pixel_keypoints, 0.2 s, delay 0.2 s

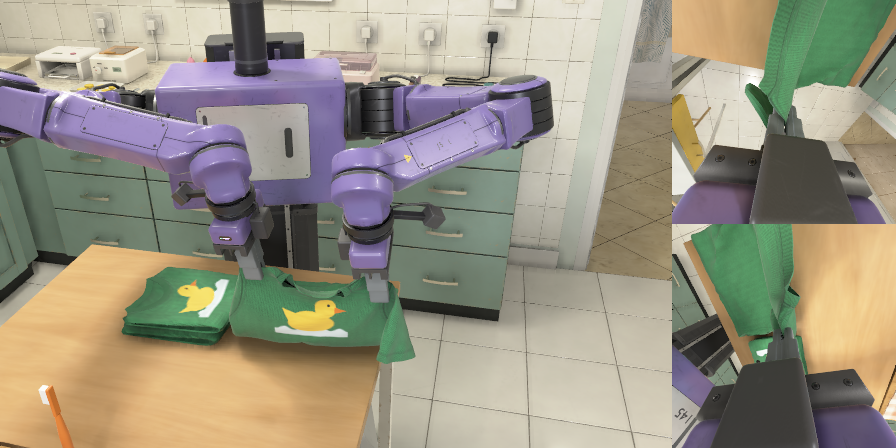R -125 70 958, 15 76 64, -22 65 -72, 3. L 66 100 933, 15 75 64, 15 -66 73, 7. Base. Camera 1504, -2 -87 -49

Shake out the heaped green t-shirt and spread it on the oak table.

R390546470414619477411634481 L528579471539649477539666483 B500500500
